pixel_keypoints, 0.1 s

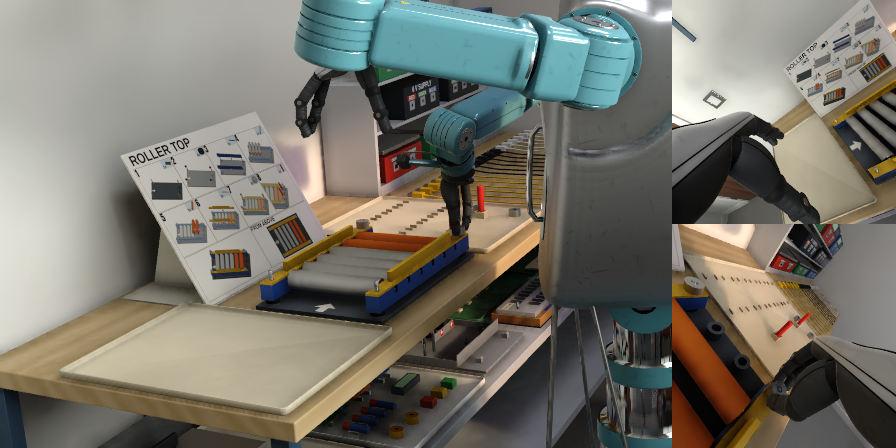R 224 2 2057, 7 96 26, 29 -27 92, 17, tips 15 30 124, 21 63 125, 4 62 124. L 16 -141 1621, 8 96 26, 94 2 -34, 96, tips 15 12 123, 21 -106 124, 4 -106 125. Base. Camera 623, -8 -96 -26

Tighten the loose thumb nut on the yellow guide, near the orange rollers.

R618405500619503501622497499t500499500i500501500m500501500 L504229500 B500500500
